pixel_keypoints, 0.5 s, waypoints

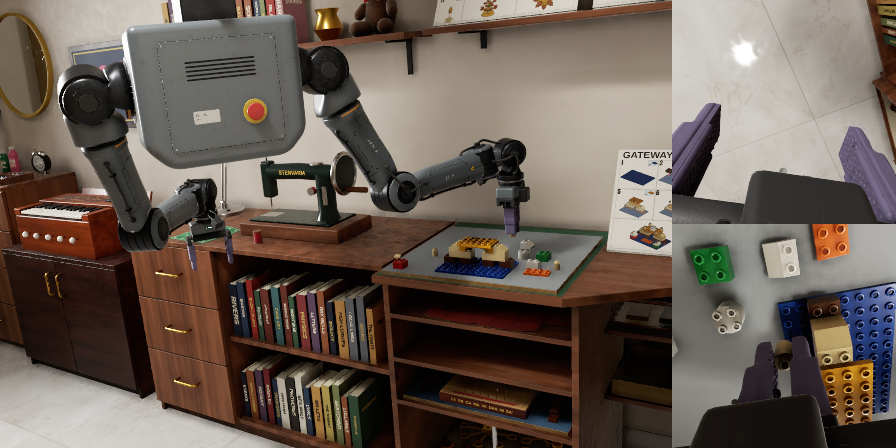R 475 13 1775, 10 96 25, -54 26 -80, 14. L -355 109 1894, 9 96 25, 93 -17 33, 94. Base. Camera 1367, -9 -96 -25

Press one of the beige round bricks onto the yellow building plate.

R655441505658504501655507508 L371495500396549500357561500 B500500500
